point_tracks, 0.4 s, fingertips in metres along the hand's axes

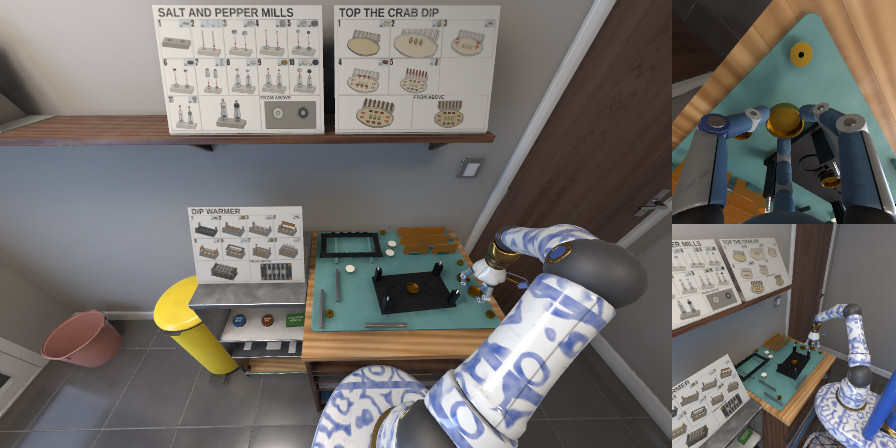R 486 231 779, 1 76 65, -94 24 -26, 39, tips 0 -27 146, 24 14 146, -23 13 146. Base. Camera 755, 0 -76 -65
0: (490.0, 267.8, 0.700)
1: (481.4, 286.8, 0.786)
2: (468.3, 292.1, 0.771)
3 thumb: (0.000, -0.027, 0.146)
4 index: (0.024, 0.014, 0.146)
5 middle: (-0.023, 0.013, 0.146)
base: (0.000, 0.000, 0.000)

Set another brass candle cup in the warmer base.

0: (474.0, 251.6, 0.679)
1: (465.1, 274.0, 0.762)
2: (454.5, 277.3, 0.752)
3 thumb: (0.000, -0.017, 0.142)
4 index: (0.011, 0.007, 0.141)
5 middle: (-0.011, 0.006, 0.140)
